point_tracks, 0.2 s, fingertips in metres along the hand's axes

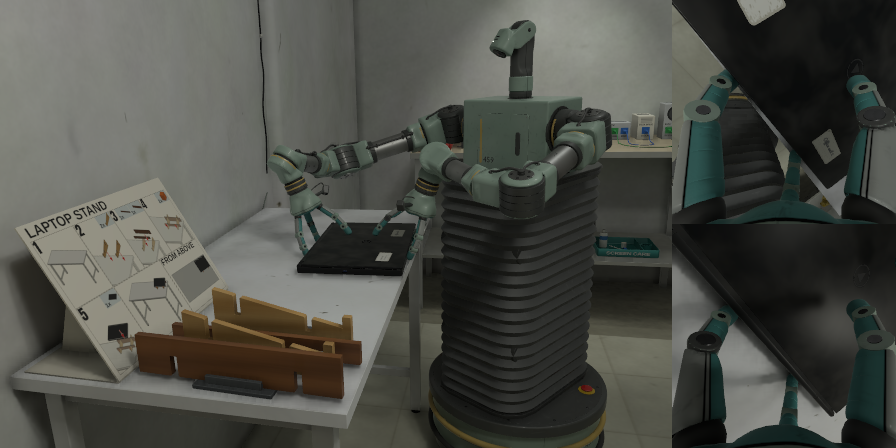R -41 44 1594, 41 89 19, 22 11 -97, 131, tips 0 -66 152, 71 41 147, -55 47 149. L 186 49 1546, -29 89 35, -93 -35 11, 133, tips 0 82 147, 65 -22 150, -69 -20 149. Base. Camera 1245, -5 -96 -27
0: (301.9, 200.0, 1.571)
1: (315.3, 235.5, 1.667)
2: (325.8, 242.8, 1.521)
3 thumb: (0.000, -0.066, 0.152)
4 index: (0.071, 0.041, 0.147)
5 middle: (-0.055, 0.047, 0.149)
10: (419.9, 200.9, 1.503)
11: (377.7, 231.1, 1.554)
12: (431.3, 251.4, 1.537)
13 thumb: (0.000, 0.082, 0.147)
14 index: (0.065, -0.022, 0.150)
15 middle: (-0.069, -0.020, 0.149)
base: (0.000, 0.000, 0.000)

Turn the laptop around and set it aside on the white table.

0: (298.2, 194.7, 1.569)
1: (312.5, 231.4, 1.656)
2: (322.6, 236.2, 1.523)
3 thumb: (0.000, -0.063, 0.152)
5 middle: (-0.031, 0.049, 0.150)
10: (423.2, 193.6, 1.494)
11: (383.6, 224.5, 1.545)
12: (428.9, 243.2, 1.531)
14 index: (0.050, -0.001, 0.151)
15 middle: (-0.060, -0.002, 0.149)
